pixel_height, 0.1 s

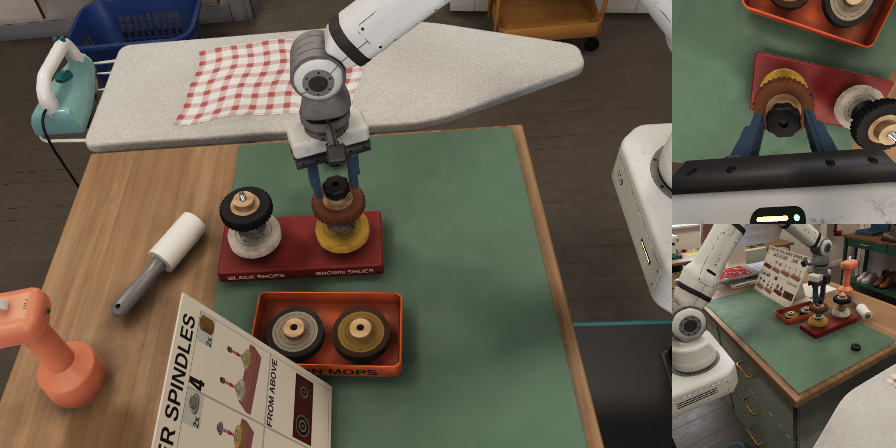R -78 730 699, 0 100 0, -96 0 -27, 47. Base. Camera 903, -8 76 65, 99 10 0

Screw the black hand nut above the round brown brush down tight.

R335183173500500500460 B500500500
